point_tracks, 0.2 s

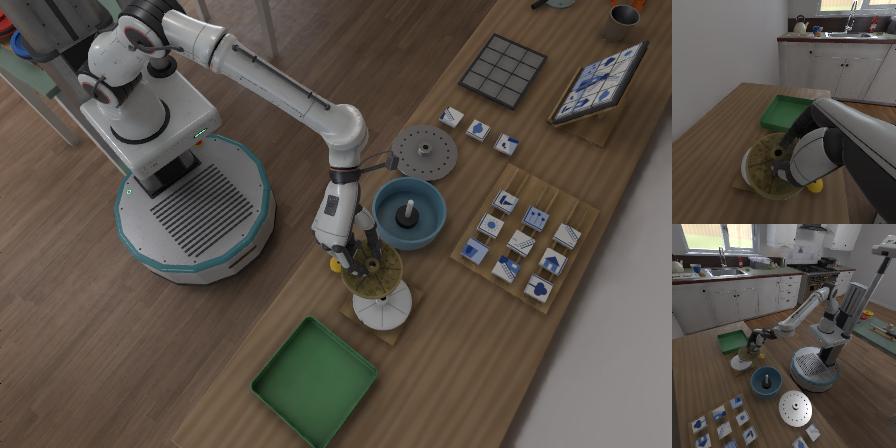R 72 83 994, 48 64 60, -61 73 -30, 12, tips 21 43 177, 22 90 178, 9 63 89, -14 60 80, -31 59 73. Camera 1092, -3 -41 -91
0: (342.3, 225.8, 0.923)
1: (372.2, 255.3, 0.999)
2: (363.6, 266.3, 0.989)
3: (0.021, 0.043, 0.177)
4: (0.022, 0.090, 0.178)
5: (0.009, 0.063, 0.089)
6: (-0.014, 0.060, 0.080)
7: (-0.031, 0.059, 0.073)

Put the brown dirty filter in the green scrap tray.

0: (330.3, 246.9, 0.912)
1: (358.7, 278.8, 0.986)
2: (352.8, 285.6, 0.980)
3: (0.022, 0.055, 0.174)
4: (0.024, 0.078, 0.175)
6: (-0.014, 0.060, 0.079)
7: (-0.030, 0.059, 0.073)
